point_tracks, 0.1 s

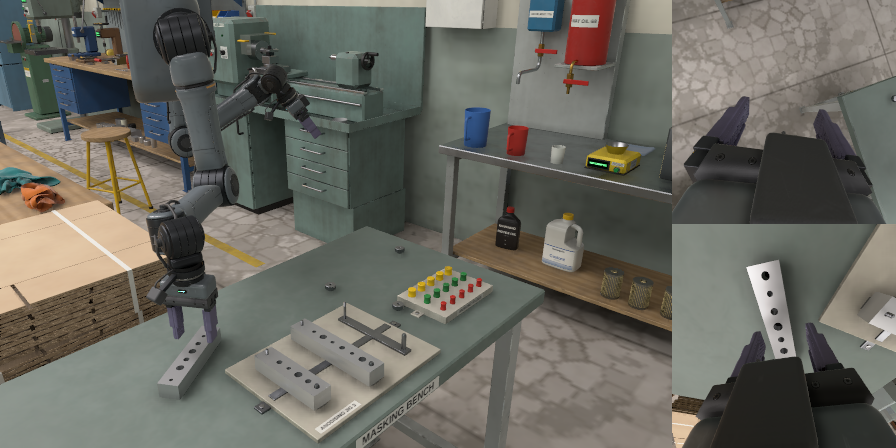R -280 215 1114, 2 92 40, 98 7 -20, 60. L -79 -313 1870, 56 69 46, 28 37 -89, 94. Base. Camera 1526, -2 -92 -39
0: (186.6, 278.2, 1.067)
1: (175.7, 329.2, 1.122)
2: (212.9, 333.5, 1.106)
10: (289.8, 100.5, 1.814)
11: (315.4, 132.9, 1.819)
12: (307.3, 125.2, 1.920)
base: (0.000, 0.000, 0.000)

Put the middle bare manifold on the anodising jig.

0: (181.5, 286.9, 1.068)
1: (170.6, 337.5, 1.124)
2: (207.7, 341.9, 1.108)
10: (289.8, 100.4, 1.814)
11: (315.5, 132.8, 1.820)
12: (307.3, 125.1, 1.921)
